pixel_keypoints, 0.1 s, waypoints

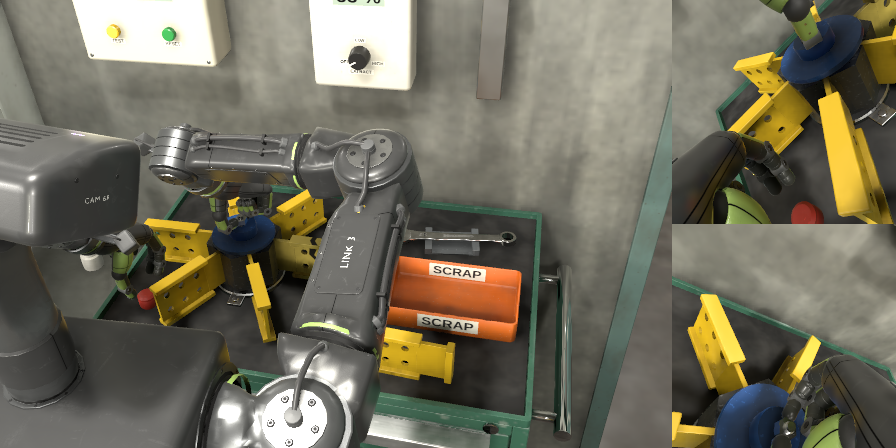R -150 2 1144, 5 78 62, 61 -52 60, 5, tips 18 32 106, 18 61 108, 6 44 68, -10 41 60, -21 40 55. L -306 88 1129, 6 78 62, -41 59 -70, 42, tips 15 -18 124, 24 -76 125, 6 -75 125, -10 -40 66, -22 -39 59. Base. Camera 1762, -6 -79 -62

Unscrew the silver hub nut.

R396406500407504500406493501t500502499i501495498m500500499r500501498l500500498 L289493500296598502317564499t500500500i500500500m500500500r500500500l500500500 B499501500
